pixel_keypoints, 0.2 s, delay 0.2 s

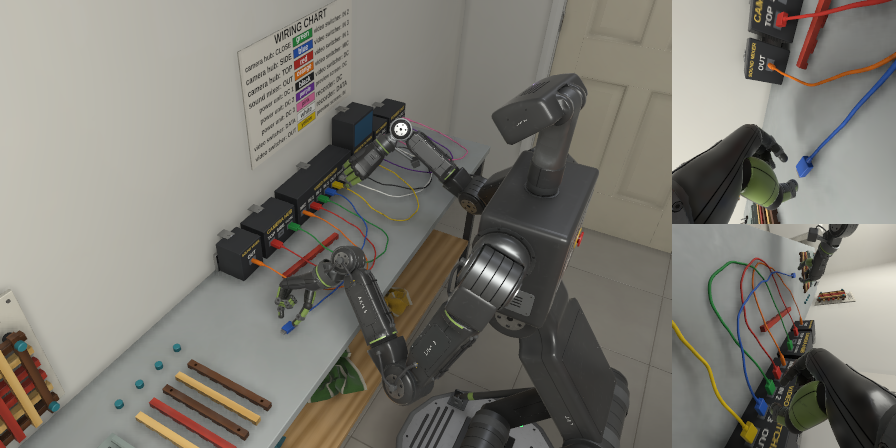R 42 -130 1715, -55 39 74, -49 57 -66, 15, tips 15 26 124, 16 68 125, 6 43 74, -10 40 66, -21 39 60. L -115 228 1372, -34 93 12, 81 36 -47, 16, tips 15 -25 124, 15 -69 125, 7 -44 74, -10 -40 66, -22 -39 60. Base. Camera 1911, -1 -78 -62

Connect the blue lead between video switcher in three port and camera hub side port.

R536408500516430502509441498t500500500i500500500m500500500r500500500l500500500 L470572505457642504448634502t500500500i500500500m500500500r500500500l500500500 B500500500
